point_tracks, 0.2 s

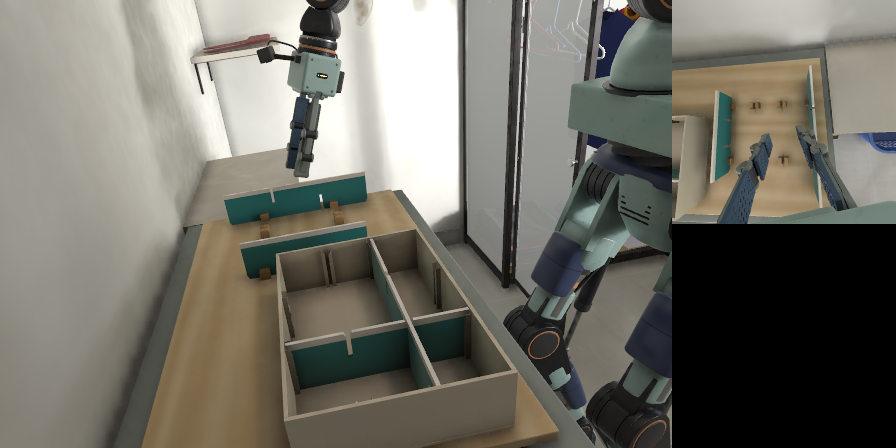R -68 -113 816, -19 93 33, -35 -37 86, 44. Base. Camera 1213, -13 -89 -44
0: (308.8, 91.6, 0.777)
1: (302.3, 164.7, 0.788)
2: (292.4, 155.5, 0.843)
base: (0.000, 0.000, 0.000)

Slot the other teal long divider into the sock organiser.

0: (303.1, 90.7, 0.807)
1: (293.9, 160.8, 0.823)
2: (289.4, 151.3, 0.879)
